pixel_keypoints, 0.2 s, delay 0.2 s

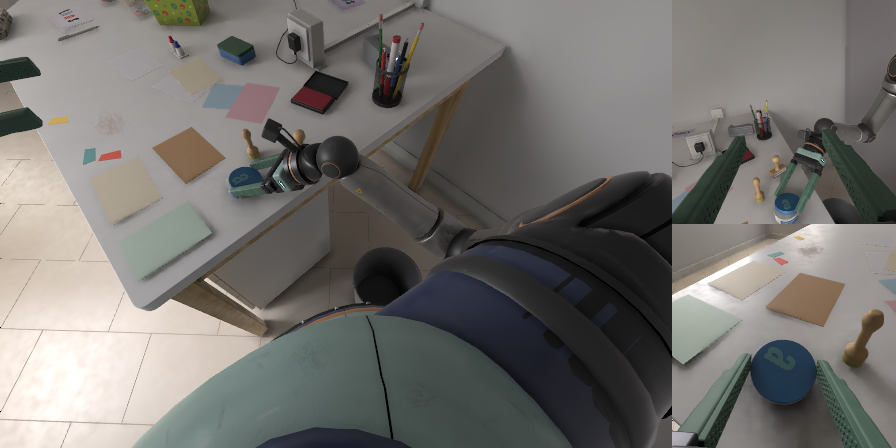R -185 -95 556, -82 5 57, 33 -78 53, 68. L -328 -137 279, 88 -37 28, 46 79 -40, 80. Camera 1225, 0 -48 -88

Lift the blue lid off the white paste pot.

R450406466400444481419405472
